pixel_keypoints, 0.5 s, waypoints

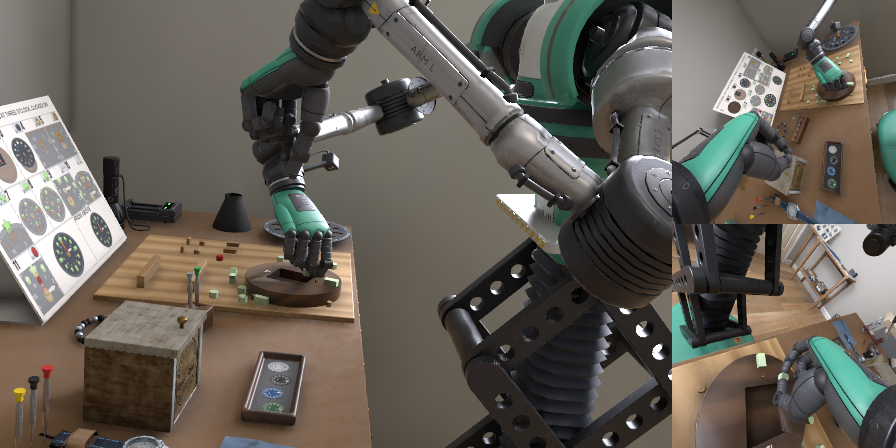R -47 84 1149, -10 96 24, 57 26 -78, 2, tips 18 34 106, 20 58 108, 7 44 69, -10 40 61, -21 39 55. L -50 -64 786, -9 96 26, 59 26 -77, 0, tips 14 -41 123, 18 -52 126, 6 -44 68, -10 -42 60, -21 -40 54. Base. Camera 1206, 10 -96 -26

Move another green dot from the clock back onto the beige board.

R414448574409547571408552573t501509496i501489494m500500495r500501496l499501496 L462245501t501497499i501503500m500500499r500500500l500500500 B500500500
